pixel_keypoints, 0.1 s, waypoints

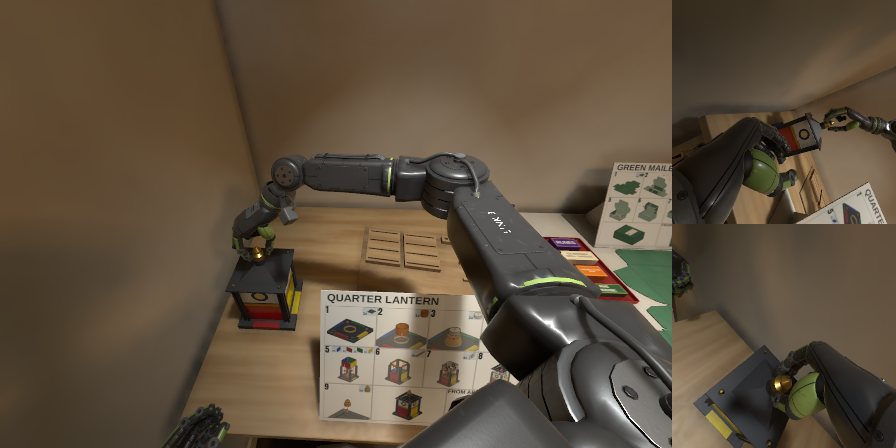R -184 68 603, 1 74 67, -98 15 -16, 21, tips 16 30 124, 24 65 126, 6 66 126, -9 40 59, -21 40 54. L -203 332 423, 62 -58 53, 74 21 -63, 26, tips 15 -27 124, 21 -67 125, 4 -67 126, -12 -68 122, -27 -70 109. Base. Camera 680, 0 -75 -66

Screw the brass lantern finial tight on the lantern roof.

R411482500427542489418538510t499507499i499493498m500495498r500501499l500501499 L306890501384806505373781497t500500500i500500500m500500500r500501500l500500500 B500500500
